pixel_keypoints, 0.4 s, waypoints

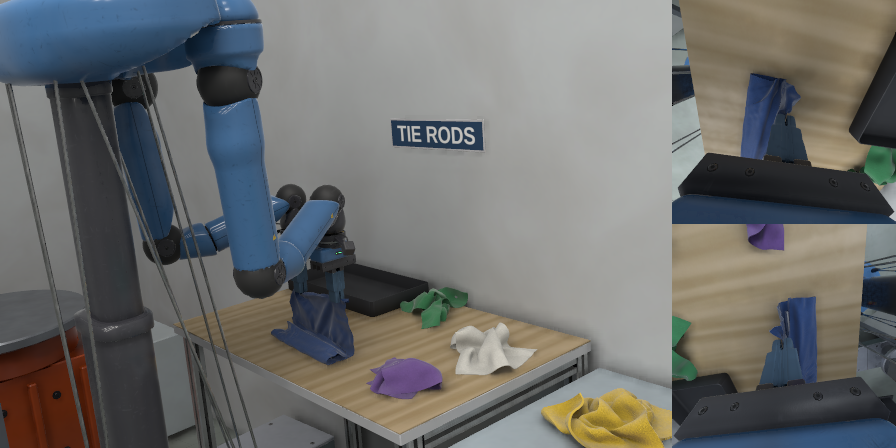R 2 166 1795, 10 97 22, -80 20 -57, 3. L -88 157 1947, 9 97 22, 80 -20 56, 2. Base. Camera 1544, -9 -97 -22

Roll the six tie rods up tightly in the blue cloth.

R483539489494612490483617488 L449529492459597493449601490 B500500500
